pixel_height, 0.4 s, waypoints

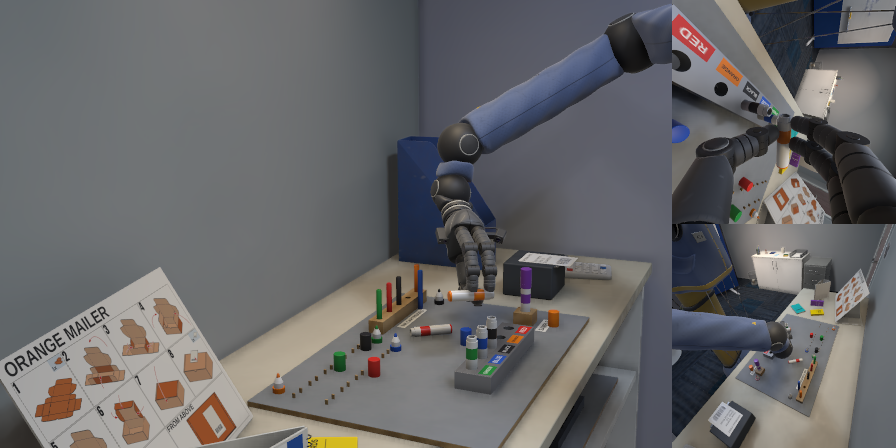R 236 465 1463, 7 49 -87, 10 -87 -48, 12, tips 0 -18 176, 15 17 177, -15 17 178. Base. Camera 603, -1 23 97, 100 3 0

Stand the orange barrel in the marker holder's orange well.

R487286137483536413488t500506498i500496499m500495498 B500500500
